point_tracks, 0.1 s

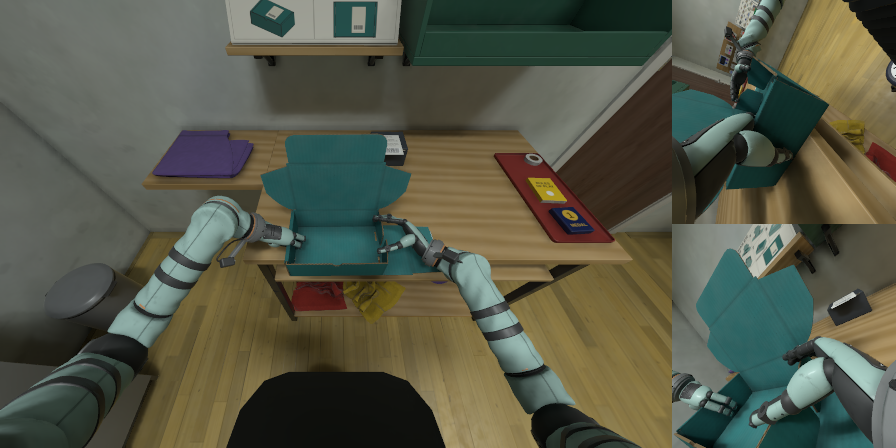R 106 25 550, -99 9 10, -2 -85 53, 78, tips 15 -5 105, 18 85 106, 5 86 106. L -127 57 597, 2 33 94, -100 4 1, 5, tips 11 -45 103, 18 -61 105, 3 -63 104. Base. Head 0 43. Camera 1312, 0 -60 -80
0: (428.8, 229.1, 0.538)
1: (380.8, 251.6, 0.524)
2: (376.0, 216.5, 0.576)
3: (0.015, -0.005, 0.105)
4: (0.018, 0.085, 0.106)
5: (0.005, 0.086, 0.106)
10: (275.0, 231.1, 0.484)
11: (282.6, 244.6, 0.597)
12: (291.8, 244.3, 0.597)
13: (0.011, -0.045, 0.103)
14: (0.018, -0.061, 0.105)
15: (0.003, -0.063, 0.104)
base: (0.000, 0.000, 0.000)
head: (0.001, 0.747)

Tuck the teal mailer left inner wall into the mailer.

0: (428.5, 229.5, 0.540)
1: (380.7, 252.2, 0.525)
2: (375.8, 216.6, 0.578)
3: (0.013, -0.007, 0.104)
4: (0.017, 0.085, 0.106)
5: (0.003, 0.086, 0.106)
10: (277.7, 236.6, 0.499)
11: (284.6, 248.3, 0.612)
12: (292.0, 248.2, 0.612)
13: (0.014, -0.060, 0.095)
14: (0.018, -0.053, 0.103)
15: (0.003, -0.060, 0.103)
